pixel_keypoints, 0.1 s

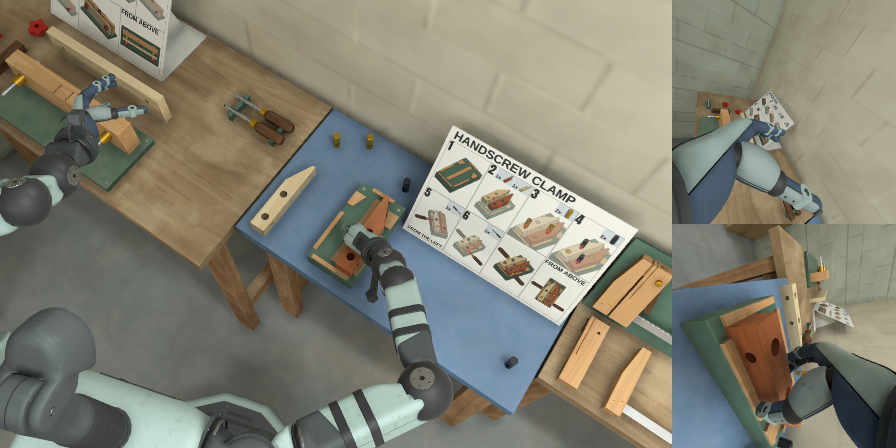R 65 37 1405, 26 -3 96, -82 -53 21, 52, tips 13 7 104, 20 71 105, 5 72 105, -8 34 56. L -353 -215 1028, 72 -46 52, 69 58 -44, 81, tips 13 11 103, 20 -89 104, 5 -89 105, -8 -34 56. Base. Camera 2215, 0 -41 -91

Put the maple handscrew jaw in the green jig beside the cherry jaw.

R514525478t500500500i500500500m500500500r500500500 L222347500307330500275286500t500500500i500500500m500500500r500500500
